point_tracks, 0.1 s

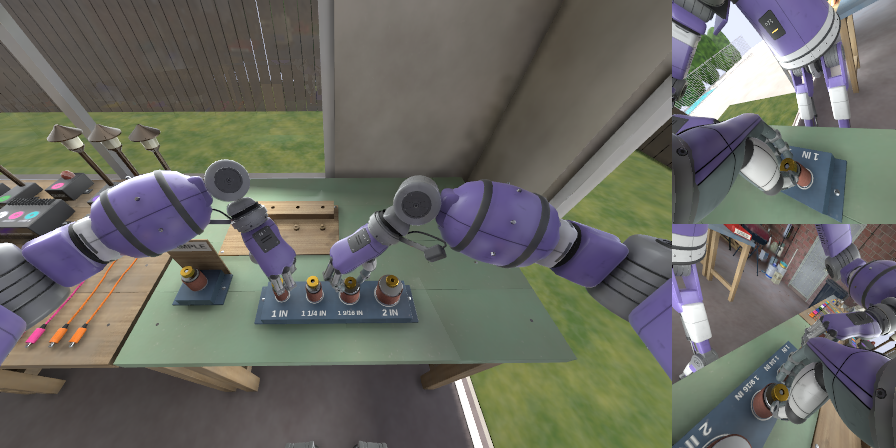R 30 121 472, -1 67 75, -97 18 -17, 29, tips 15 25 124, 24 69 125, 6 68 125, -10 40 66. L -123 121 474, 0 67 74, -71 -52 48, 16, tips 19 -31 124, 24 -63 125, 6 -60 125, -10 -43 56. Base. Head 0 48. Camera 528, 0 -67 -74
0: (353.0, 246.8, 0.383)
1: (360.2, 277.6, 0.477)
2: (338.1, 282.9, 0.468)
3: (0.015, 0.025, 0.124)
4: (0.024, 0.069, 0.125)
5: (0.006, 0.068, 0.125)
6: (-0.010, 0.040, 0.066)
10: (263.2, 246.6, 0.385)
11: (272.2, 274.9, 0.482)
12: (282.0, 285.7, 0.465)
13: (0.019, -0.031, 0.124)
14: (0.024, -0.063, 0.125)
15: (0.006, -0.060, 0.125)
16: (-0.010, -0.043, 0.056)
base: (0.000, 0.000, 0.000)
head: (-0.001, 0.837)

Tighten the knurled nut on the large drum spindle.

0: (353.1, 246.8, 0.383)
1: (360.2, 277.6, 0.477)
2: (338.2, 282.9, 0.468)
3: (0.014, 0.025, 0.124)
6: (-0.010, 0.040, 0.065)
10: (263.3, 247.0, 0.384)
11: (274.0, 277.3, 0.478)
12: (280.0, 284.0, 0.468)
13: (0.018, -0.035, 0.123)
14: (0.024, -0.061, 0.125)
15: (0.006, -0.059, 0.124)
